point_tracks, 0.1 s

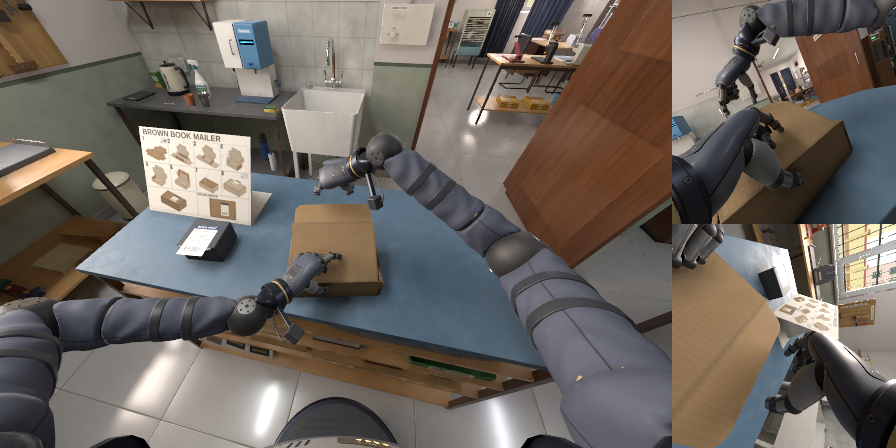R -8 -90 644, -1 21 98, -100 2 -2, 49, tips 15 3 124, 15 91 126, 6 44 74, -10 40 66, -21 39 60. L -9 126 574, 57 23 79, -36 93 -2, 49, tips 15 -3 125, 15 -90 126, 6 -44 74, -10 -41 66, -21 -40 59. Base. Head 0 46. Camera 588, 0 -70 -72
0: (332.4, 174.0, 0.527)
1: (344.3, 191.4, 0.645)
2: (320.2, 191.7, 0.643)
3: (0.015, 0.003, 0.124)
4: (0.015, 0.091, 0.126)
5: (0.006, 0.044, 0.074)
6: (-0.010, 0.040, 0.066)
7: (-0.021, 0.039, 0.060)
10: (298.8, 268.8, 0.480)
11: (326.6, 284.8, 0.574)
12: (336.2, 259.4, 0.575)
13: (0.015, -0.003, 0.125)
14: (0.015, -0.090, 0.126)
15: (0.006, -0.044, 0.074)
16: (-0.010, -0.041, 0.066)
17: (-0.021, -0.040, 0.059)
base: (0.000, 0.000, 0.000)
head: (-0.001, 0.800)

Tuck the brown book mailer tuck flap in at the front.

0: (332.4, 176.2, 0.533)
1: (344.1, 193.1, 0.651)
2: (320.4, 193.5, 0.649)
4: (0.015, 0.091, 0.125)
10: (298.8, 268.8, 0.480)
11: (326.7, 284.6, 0.574)
12: (336.2, 259.4, 0.575)
13: (0.016, -0.003, 0.125)
17: (-0.021, -0.040, 0.058)
